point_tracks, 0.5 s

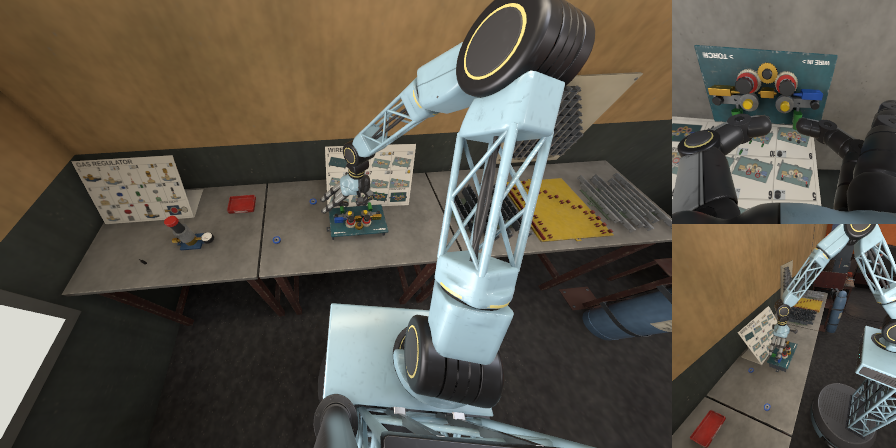R 69 -83 968, -2 56 83, -99 7 -8, 30, tips 0 -28 158, 30 122 160, 0 26 160, -30 122 159. Base. Camera 1770, 0 -56 -83
0: (353.8, 183.9, 0.869)
1: (356.9, 203.2, 0.970)
2: (345.4, 204.0, 0.966)
3: (0.000, -0.028, 0.158)
4: (0.030, 0.122, 0.160)
5: (0.000, 0.026, 0.160)
6: (-0.030, 0.122, 0.159)
base: (0.000, 0.000, 0.000)

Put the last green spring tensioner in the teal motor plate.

0: (363.7, 186.0, 0.825)
1: (366.0, 206.3, 0.926)
2: (354.0, 207.1, 0.922)
4: (0.030, 0.125, 0.156)
6: (-0.030, 0.124, 0.157)
